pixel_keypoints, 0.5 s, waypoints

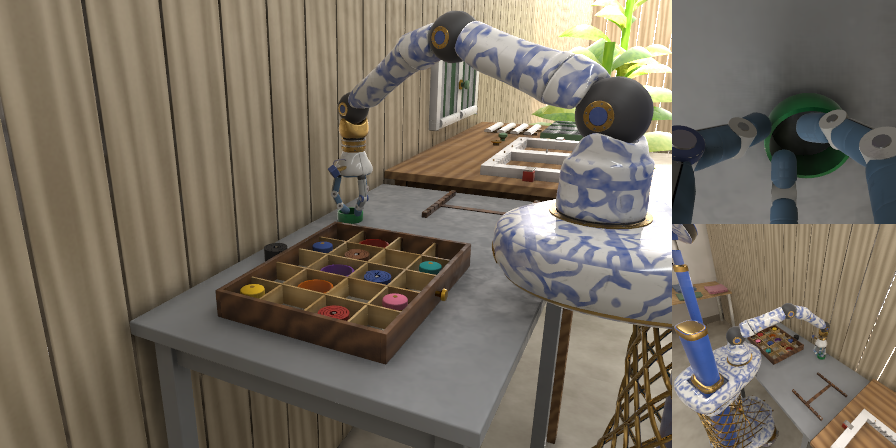R 45 -39 1426, 1 95 33, -45 -29 85, 21, tips 0 -18 146, 16 9 146, -16 9 146. Base. Camera 458, -2 -95 -32

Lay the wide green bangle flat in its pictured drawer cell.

R518412500521484503515480498t500502500i495496501m505497501 B500500500
